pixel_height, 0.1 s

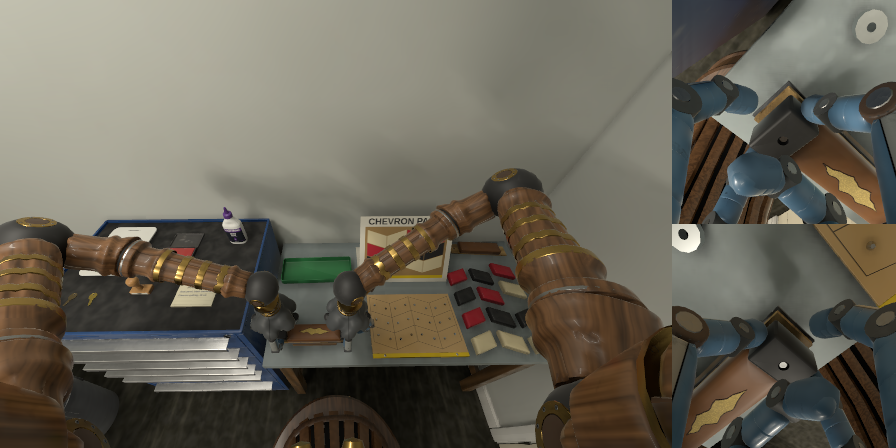R 34 808 278, 0 100 0, 2 0 -100, 47, tips 0 -33 178, 42 0 179, 0 34 180, 26 0 114. L -177 805 276, 0 100 0, -2 0 100, 47, tips 0 33 178, 42 0 179, -1 -33 180, 26 0 114. Base. Camera 886, 0 73 68, 100 0 0

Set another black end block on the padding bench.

R346326100500502500485t500510495i500500500m500485494r500500500 L279326110500500500485t500492497i500500500m500514494r500500500 B500500500
